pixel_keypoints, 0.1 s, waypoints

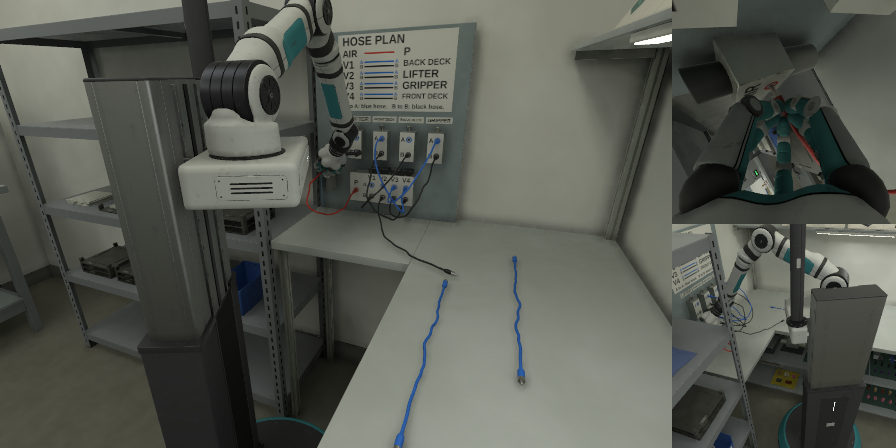R -43 -212 1440, -29 34 89, -62 65 -45, 10, tips 0 -13 146, 13 -4 147, 8 10 147, -8 11 147, -12 -4 147. Base. Camera 530, -2 -93 -37

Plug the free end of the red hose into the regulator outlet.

R498395502490416500487419504t500500501i499500500m489498496r513496494l500500500 B500500500
